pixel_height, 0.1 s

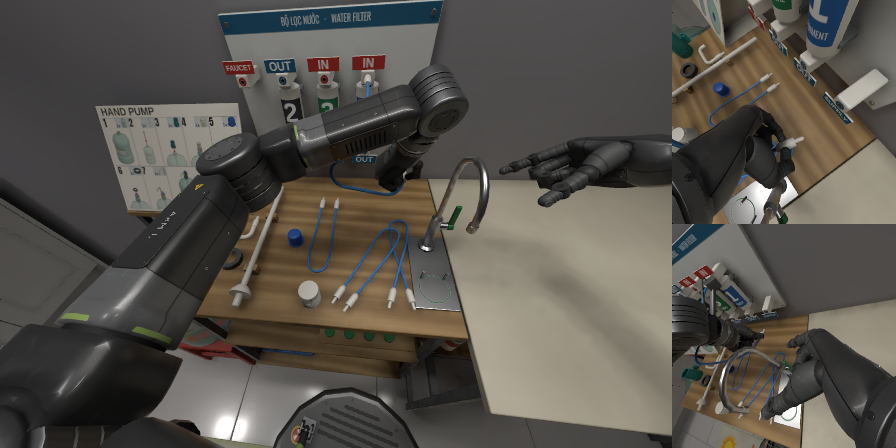R 280 236 277, -85 52 -3, 14 28 95, 72, tips 15 -12 123, 15 106 124, 6 44 74, -10 40 66, -21 39 60. L 141 342 422, 48 85 19, 86 -43 -28, 3, tips 18 -34 107, 18 -57 109, 7 -46 62, -10 -44 55, -22 -42 50. Base. Head 18 39. Camera 481, -4 75 66, 100 6 0

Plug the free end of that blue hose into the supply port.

R524181245500500500499t500500500i500500500m500500500r500500500l500500500 L403173144498477494497t501488493i503513492m500500500r500500500l501500501
